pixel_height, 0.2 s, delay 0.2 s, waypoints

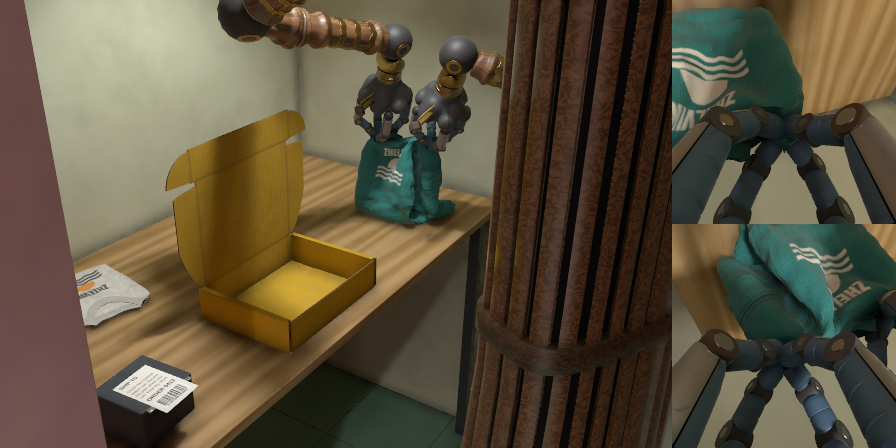R 228 606 1722, -10 85 51, -8 -52 85, 4, tips 0 -13 175, 8 -2 172, -1 11 174, -12 1 175. L 104 616 1814, -9 91 41, -99 -3 -14, 8, tips 0 14 175, 13 1 175, 0 -14 175, -14 1 175. Base. Camera 829, 0 43 90, 100 1 0

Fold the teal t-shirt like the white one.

R424160183501499506496t500518488i479502484m501474481r528498479 L372149177500500500492t500484489i472499479m500527480r527499480 B500500500
